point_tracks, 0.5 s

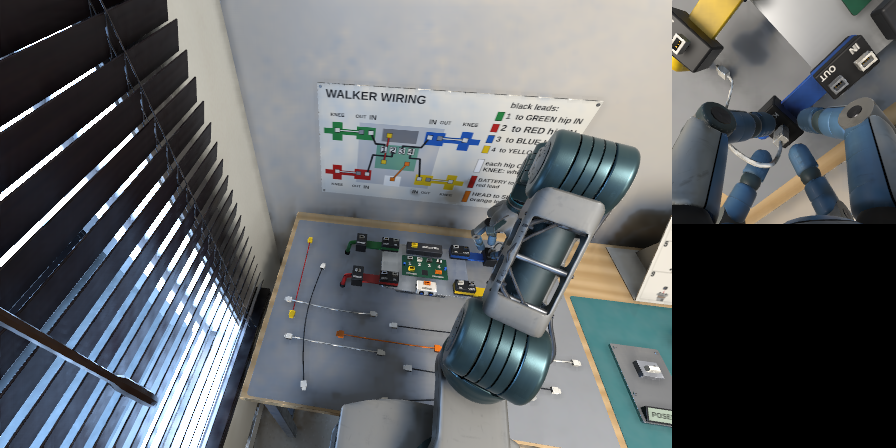R 436 63 870, 0 66 75, 15 -74 66, 25, tips 0 -24 157, 30 0 157, 0 20 157, -30 0 158. Base. Camera 805, 0 -66 -75
0: (510.8, 216.3, 0.780)
1: (494.1, 252.2, 0.855)
2: (491.2, 239.4, 0.885)
3: (0.000, -0.024, 0.157)
4: (0.030, 0.000, 0.157)
5: (0.000, 0.020, 0.157)
6: (-0.030, 0.000, 0.158)
base: (0.000, 0.000, 0.000)

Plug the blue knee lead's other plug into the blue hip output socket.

0: (515.1, 209.4, 0.762)
1: (500.8, 246.8, 0.838)
2: (491.6, 234.0, 0.867)
3: (0.000, -0.025, 0.157)
